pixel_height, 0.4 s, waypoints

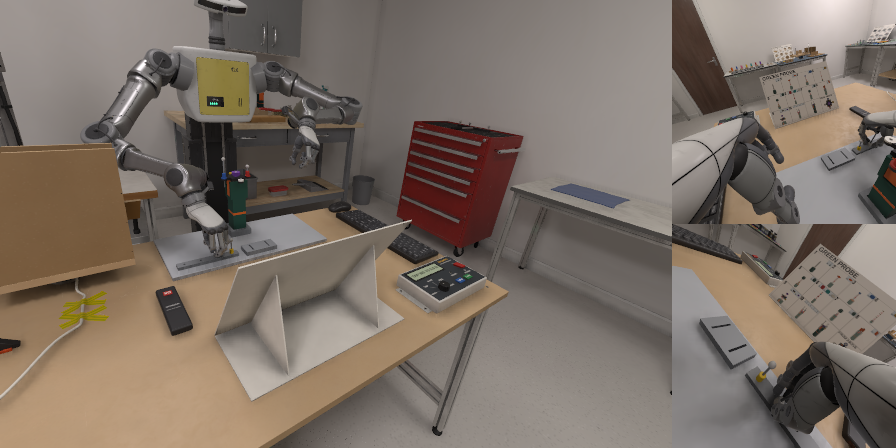R -312 515 861, 0 100 0, 84 0 -54, 9, tips 16 36 134, 26 62 135, 7 61 135, -11 44 71. L -110 312 1154, -32 91 -25, -60 0 80, 20, tips 15 -25 122, 17 -76 124, 7 -47 80, -11 -43 71. Base. Camera 557, 4 42 91, 100 -10 0

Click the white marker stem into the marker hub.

R215249042500500500498t500498500i500493500m500500500r500500500 L296165245500500500501t500501500i500499499m500500499r500500500 B500500500
